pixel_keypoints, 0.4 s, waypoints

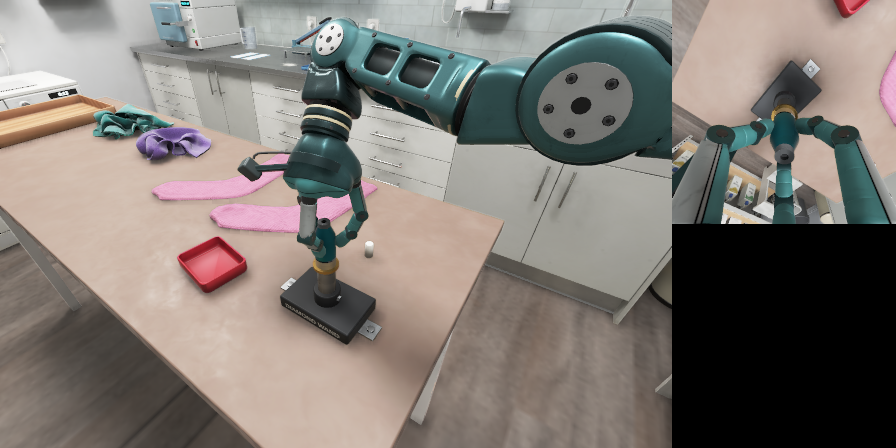R -14 22 483, 2 81 59, 41 -54 73, 26, tips 0 -22 152, 20 11 152, -17 10 152. Base. Camera 460, -2 -80 -60

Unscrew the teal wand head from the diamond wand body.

R484410497478536495496507501t500496500i503502501m497502500 B500500500
